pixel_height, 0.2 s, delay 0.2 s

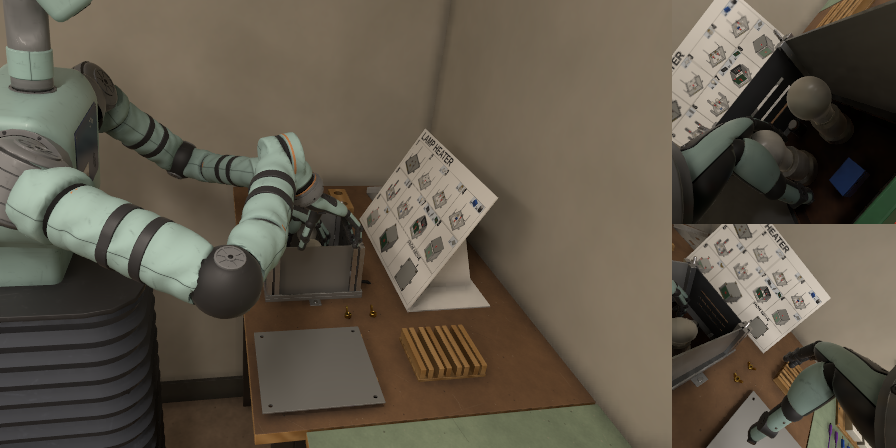R 26 515 917, 0 100 0, 96 0 29, 81, tips 13 -11 103, 20 90 104, 6 90 105. L -20 661 1148, 0 100 0, -100 0 -9, 64, tips 13 -1 105, 20 -78 105, 5 -78 105. Base. Camera 708, 4 46 89, 100 -8 0

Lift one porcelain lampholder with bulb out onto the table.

R327243193t500500500i500500500m500500500 L304247047500500500490t500495500i500504500m500505500 B500500500
